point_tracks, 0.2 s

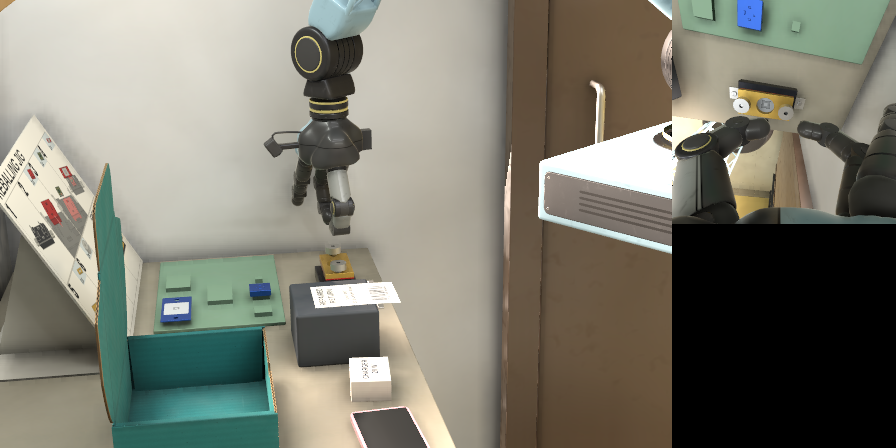R -5 4 1760, 3 95 31, -23 -30 93, 33, tips 0 -29 158, 30 124 157, 0 27 160, -30 125 157. Camera 642, -3 -95 -31
0: (329.3, 151.3, 1.723)
1: (335.6, 230.4, 1.736)
2: (327.9, 220.3, 1.785)
3: (0.000, -0.029, 0.158)
4: (0.030, 0.124, 0.157)
5: (0.000, 0.027, 0.160)
6: (-0.030, 0.125, 0.157)

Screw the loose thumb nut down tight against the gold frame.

0: (330.6, 151.2, 1.723)
1: (343.7, 229.0, 1.742)
2: (322.3, 221.5, 1.780)
3: (0.000, -0.030, 0.158)
4: (0.030, 0.125, 0.158)
6: (-0.030, 0.124, 0.157)
